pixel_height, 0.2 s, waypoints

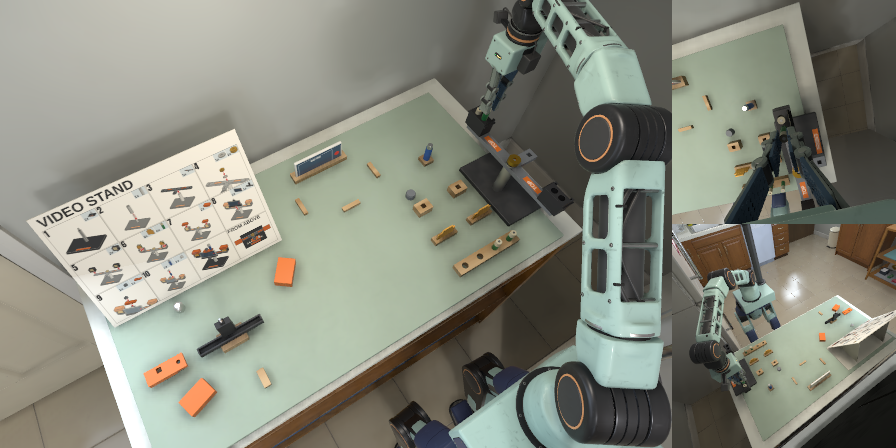R 356 763 723, -3 100 -2, 86 3 52, 13. Base. Camera 987, 0 88 47, 100 0 0

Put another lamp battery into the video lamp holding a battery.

R486110198500500499488 B500500500
